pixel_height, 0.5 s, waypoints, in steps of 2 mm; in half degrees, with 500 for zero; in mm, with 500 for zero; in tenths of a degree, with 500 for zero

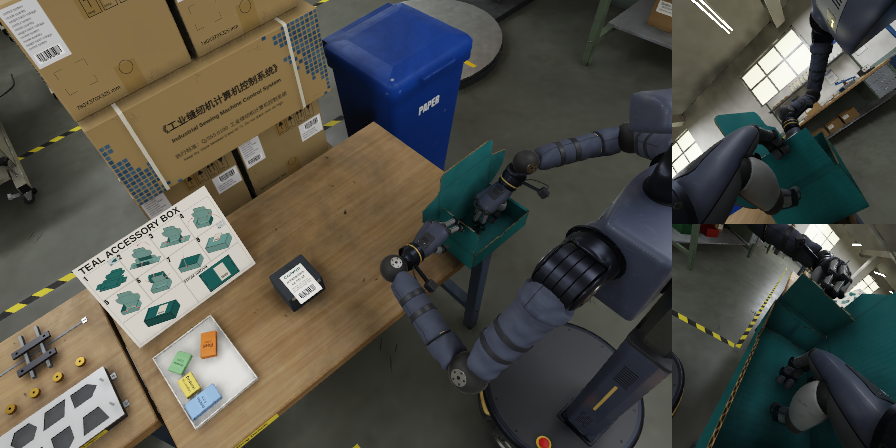R 299 1228 892, -9 99 -3, -87 -10 -48, 26, tips 15 26 124, 24 67 125, 6 67 125, -10 40 66, -22 39 60. L 171 1130 779, 54 70 46, -54 71 -45, 48, tips 15 -16 124, 24 -80 126, 6 -78 125, -10 -40 66, -21 -39 60. Base. Camera 2047, -11 79 60, 99 14 0

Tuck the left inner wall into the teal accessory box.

R486224404499500500503t500498502i500500500m500500500r500500500l500500500 L455235452482492539499t500500500i499502499m500500500r500500500l501500499 B500500500
